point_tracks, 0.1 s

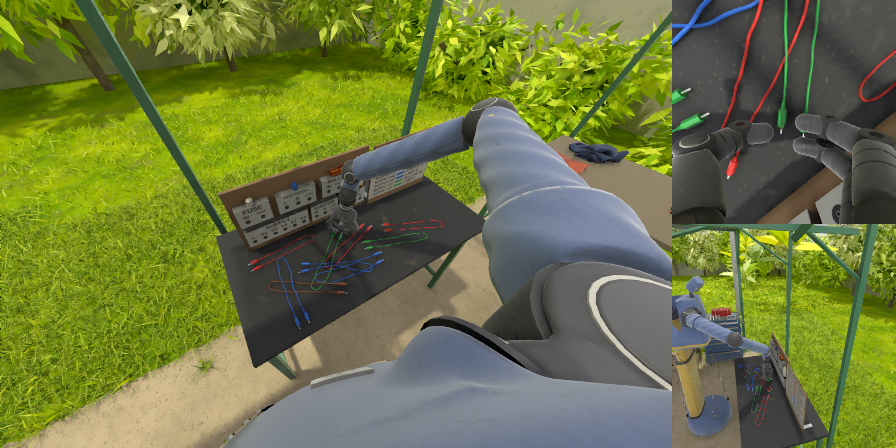R 25 36 1110, -10 63 77, -95 -29 12, 24, tips 0 -24 158, 15 22 160, -15 22 160. Base. Head -23 49. Camera 913, 0 -65 -76
0: (343.2, 214.3, 1.018)
1: (344.3, 231.6, 1.108)
2: (335.9, 229.0, 1.113)
3: (0.000, -0.024, 0.158)
4: (0.015, 0.022, 0.160)
5: (-0.015, 0.022, 0.160)
base: (0.000, 0.000, 0.000)
head: (-0.407, 0.851)

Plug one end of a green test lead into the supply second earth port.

0: (343.1, 214.7, 1.023)
1: (344.2, 231.7, 1.114)
2: (335.7, 229.0, 1.119)
4: (0.015, 0.023, 0.160)
5: (-0.015, 0.023, 0.160)
